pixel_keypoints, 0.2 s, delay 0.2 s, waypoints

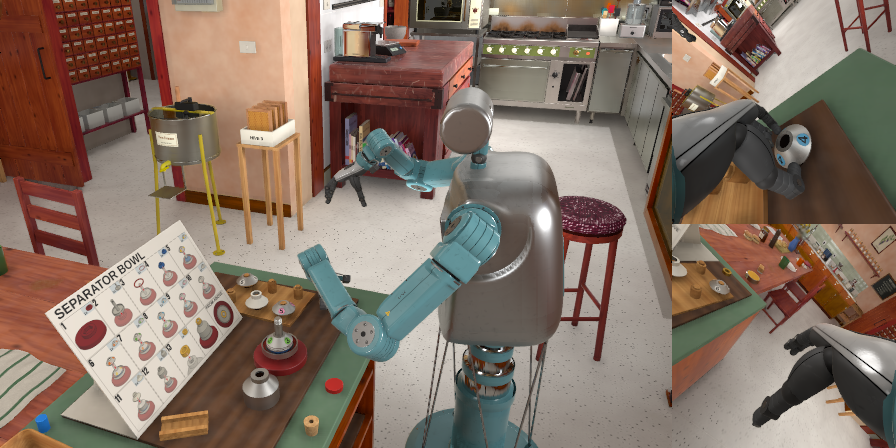R 32 -72 1724, 1 90 44, -96 -11 26, 96, tips 15 -12 123, 21 106 124, 4 106 125. L -26 224 1560, 1 90 43, -12 43 -89, 34, tips 16 -13 111, 15 -81 111, 7 -44 65. Base. Camera 1697, -1 -90 -44

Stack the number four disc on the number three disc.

R509412500 L488532481488593486490583478t501478495i504521494m500500498 B500501500
